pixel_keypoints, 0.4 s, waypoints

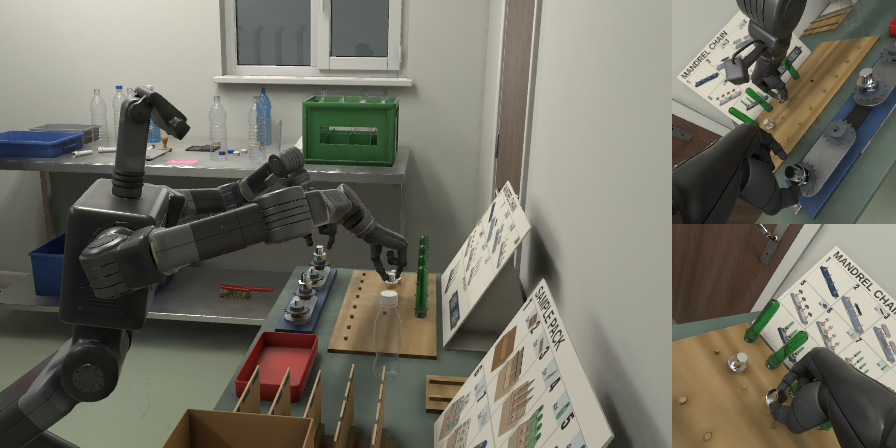R 133 118 1641, 12 95 30, 97 -17 17, 7, tips 15 29 124, 16 59 125, 7 44 66, -10 40 58, -21 40 53. L -42 47 1759, -1 96 28, -89 -13 44, 24, tips 15 -20 124, 15 -74 125, 6 -43 74, -10 -40 66, -22 -39 59. Base. Camera 1475, 1 -96 -27

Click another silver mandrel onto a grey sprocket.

R516497464517572465525570464t502518495i503484493m500501497r500501498l500501499 L507448488496515487515518488t500500500i500500500m499500500r500500499l501500499 B500500500
